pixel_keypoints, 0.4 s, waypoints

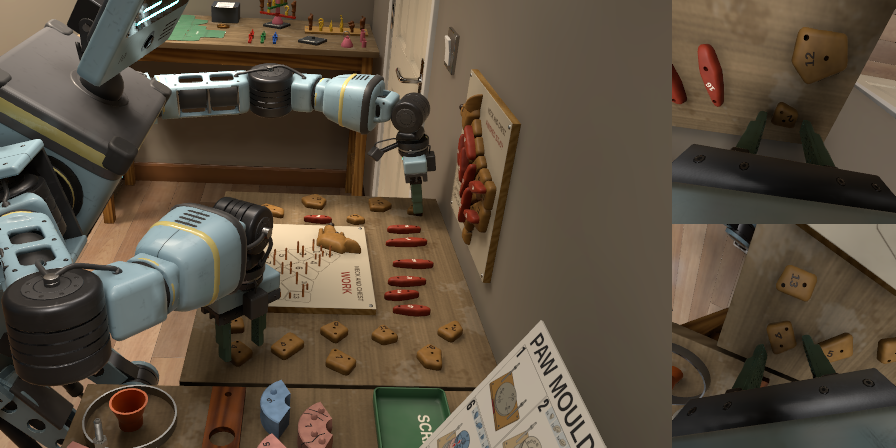R -145 184 1055, -6 88 48, 73 -29 62, 50. L 180 -49 1529, 12 88 47, 3 -47 88, 47. Camera 695, 6 -88 -47

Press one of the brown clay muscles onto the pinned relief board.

R405588504386698504423670504 L576396502578460502580481502
